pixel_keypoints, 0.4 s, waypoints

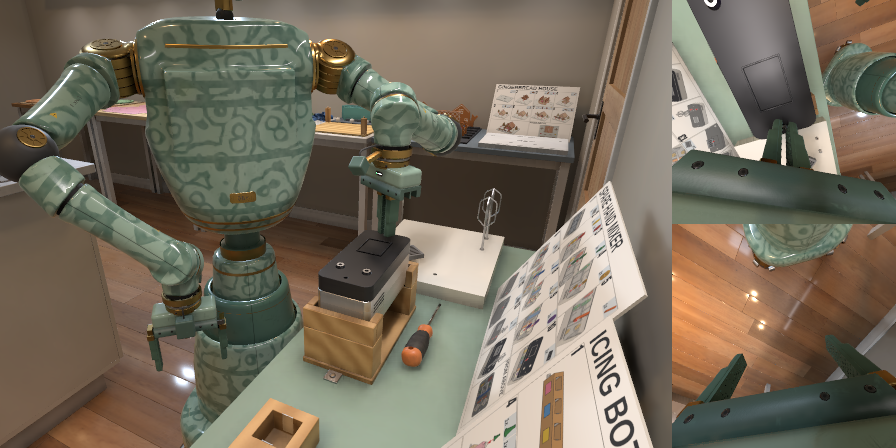R -283 262 844, 0 92 39, 96 -11 27, 110. L 93 7 787, -1 92 39, -54 -33 77, 8. Base. Camera 1283, 0 -92 -38

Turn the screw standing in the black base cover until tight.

R348619500 L553409500543500505556510495 B500500500
